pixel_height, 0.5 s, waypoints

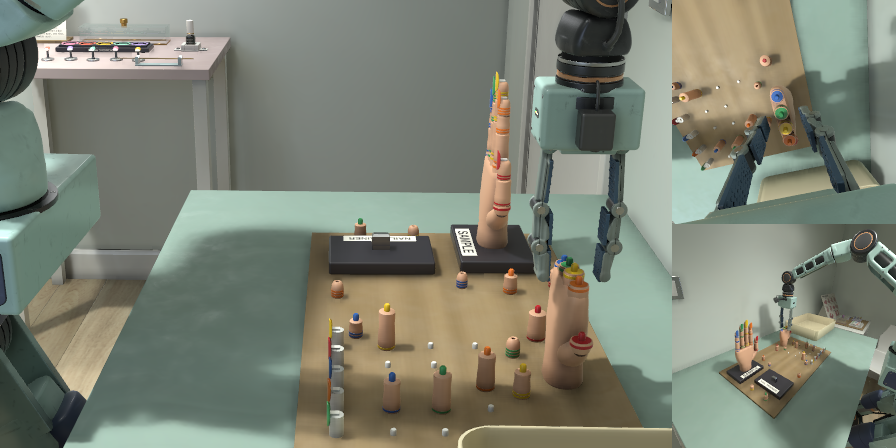R 243 399 962, 0 100 0, 100 0 -1, 48. Base. Camera 546, 0 35 94, 100 0 0

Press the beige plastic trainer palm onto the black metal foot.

R570283117500500500460 B500500500
